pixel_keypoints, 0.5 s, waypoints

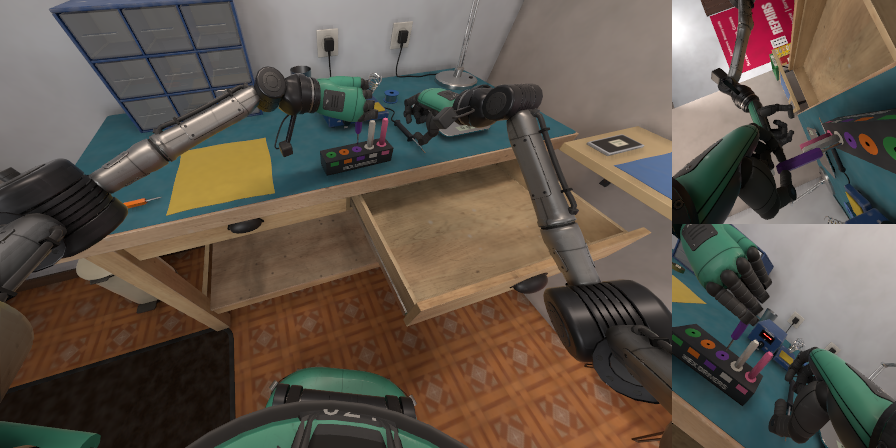R 185 -229 549, -18 26 95, -39 -90 17, 16, tips 18 25 107, 17 68 108, 6 43 74, -10 40 66, -21 39 59. L 61 -269 517, 46 -44 77, -88 -36 32, 4, tips 18 -32 106, 19 -58 108, 6 -44 68, -10 -41 61, -22 -40 55. Base. Head 5 44. Camera 1274, -1 -61 -79

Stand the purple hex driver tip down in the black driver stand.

R604299501576367502572352499i500500500m500500500r500500500l500500500 L502340532522335525528337530t501499499i500503499m500500501r500500500l500500500 B500500500
